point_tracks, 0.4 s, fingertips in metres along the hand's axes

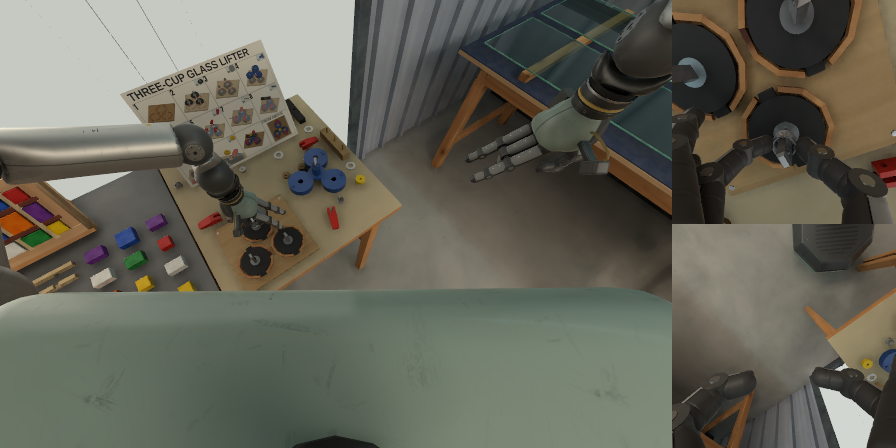R 356 -102 484, 0 43 90, -100 1 0, 45, tips 0 -32 129, 23 101 131, 0 31 130, -23 101 131. L -243 -6 748, 6 42 91, -99 11 1, 19, tips 0 19 144, 23 -78 145, 0 -17 146, -23 -86 142. Base. Camera 726, 0 -42 -91
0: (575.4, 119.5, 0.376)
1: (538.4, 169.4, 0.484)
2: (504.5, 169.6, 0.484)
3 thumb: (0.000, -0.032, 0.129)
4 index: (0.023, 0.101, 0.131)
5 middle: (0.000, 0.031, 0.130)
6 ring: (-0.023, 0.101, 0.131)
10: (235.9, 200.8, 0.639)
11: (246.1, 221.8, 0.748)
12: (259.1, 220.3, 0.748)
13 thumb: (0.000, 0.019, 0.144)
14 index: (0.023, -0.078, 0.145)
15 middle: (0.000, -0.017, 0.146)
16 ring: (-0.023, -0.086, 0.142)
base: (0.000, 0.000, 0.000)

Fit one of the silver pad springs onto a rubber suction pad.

0: (575.5, 119.6, 0.376)
1: (538.5, 169.4, 0.484)
2: (504.6, 169.7, 0.484)
4 index: (0.023, 0.104, 0.128)
5 middle: (0.000, 0.031, 0.131)
6 ring: (-0.023, 0.104, 0.128)
10: (237.3, 203.0, 0.649)
11: (249.6, 223.0, 0.758)
12: (257.5, 222.1, 0.758)
13 thumb: (0.000, 0.014, 0.143)
15 middle: (0.000, -0.008, 0.143)
16 ring: (-0.023, -0.089, 0.140)
